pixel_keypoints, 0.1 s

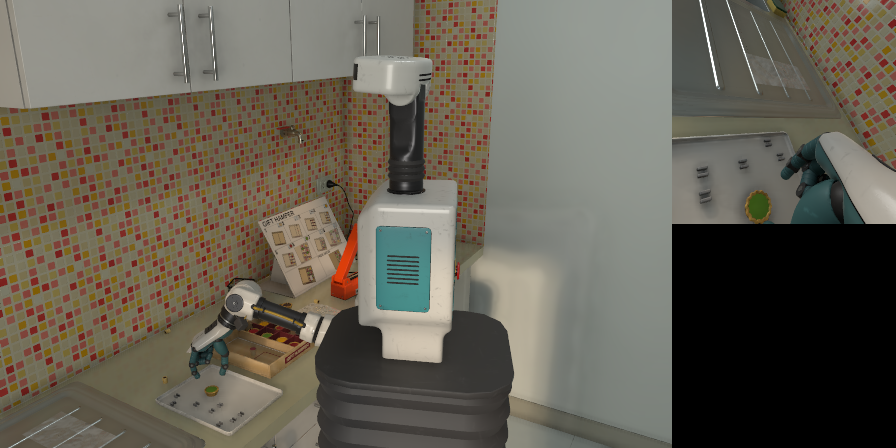R -324 380 1494, 2 96 29, -98 8 -20, 30, tips 15 16 124, 15 78 126, 6 43 74, -10 40 66, -21 39 59. Base. Camera 860, -2 -96 -29

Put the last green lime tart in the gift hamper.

R370660501383721501366725502t500500500m500500500l500500499 B500500500
